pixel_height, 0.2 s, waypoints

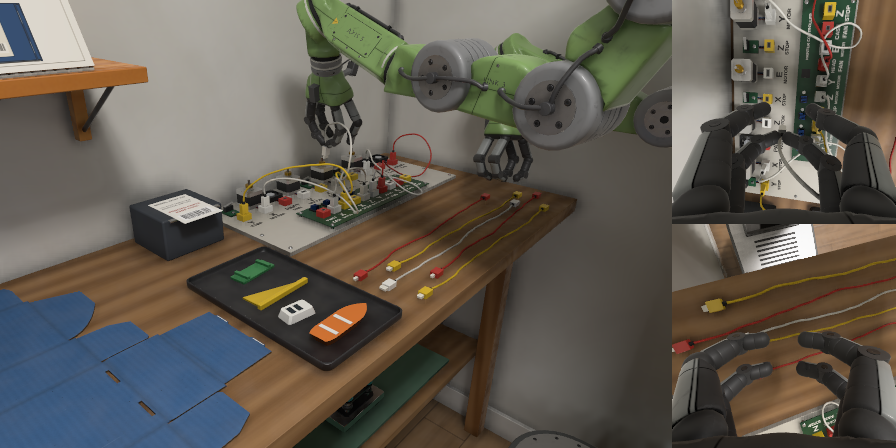R 355 352 1012, -3 97 -25, -81 -17 -56, 27, tips 19 -21 131, 18 22 130, -18 21 131, -18 -21 131. L -3 270 1042, 8 95 29, 77 12 -63, 38, tips 18 31 147, 18 -23 147, -18 -11 144, -18 6 143. Base. Camera 416, 1 41 91, 100 -1 0

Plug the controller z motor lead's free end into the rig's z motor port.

R501176071513477508501t500499500i500500500m500499499r500500499 L319144129499499501499t500500500i500500500m500517491r500482490 B500500500
